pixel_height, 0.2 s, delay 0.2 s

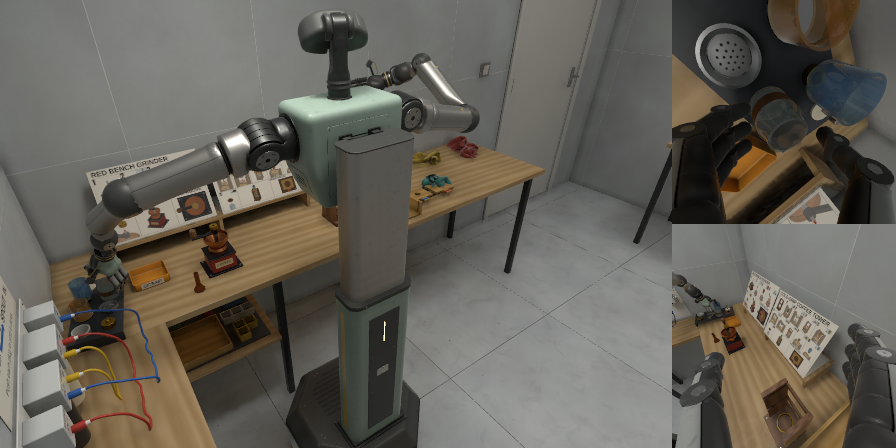R 41 429 1702, -94 34 1, -1 -6 100, 126, tips 0 -75 145, 23 74 147, 0 74 147, -23 74 147. L -822 888 1115, -38 90 23, -90 -42 14, 70, tips 0 45 145, 23 -43 147, 0 -43 147, -23 -43 147. Base. Camera 997, -2 52 85, 100 3 0

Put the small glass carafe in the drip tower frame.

R348094568500500500500 L106283095500500500471t500489500i500511500m500511500r500511500 B500500500
